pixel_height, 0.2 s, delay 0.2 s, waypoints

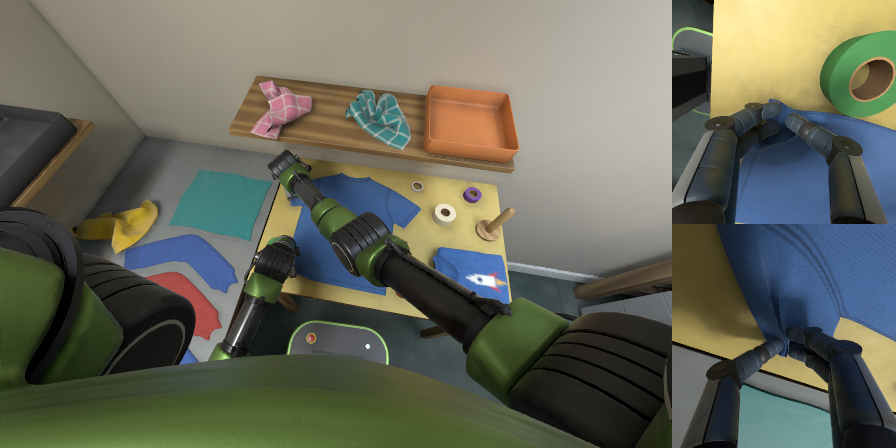R -165 786 538, 0 100 1, 32 1 -95, 3, tips 0 -9 142, 12 10 144, -12 11 144. L -141 786 257, 1 100 0, -5 0 100, 4, tips 0 10 142, 12 -12 145, -12 -11 144. Base. Camera 801, 0 89 46, 100 0 0

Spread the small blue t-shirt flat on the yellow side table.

R291192012501501500497t500515493i500488496m500488496 L291264013500500500496t500486493i500512495m500513495 B500501500
